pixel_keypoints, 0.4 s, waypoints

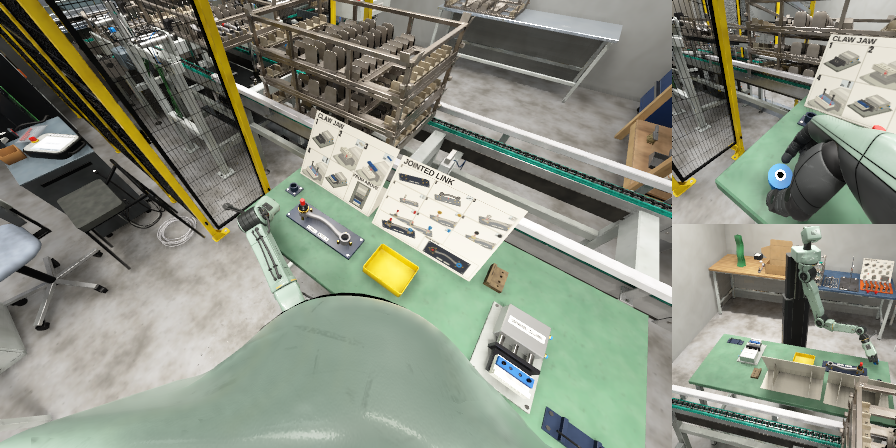R -317 -36 968, -43 33 84, 44 -74 51, 29, tips 19 23 149, 20 89 150, 8 53 89, -13 48 80. Base. Camera 1674, 0 -57 -82

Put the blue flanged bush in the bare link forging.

R429468501421490504426480498t500506500i500494500m500500500r500500500 B500500500
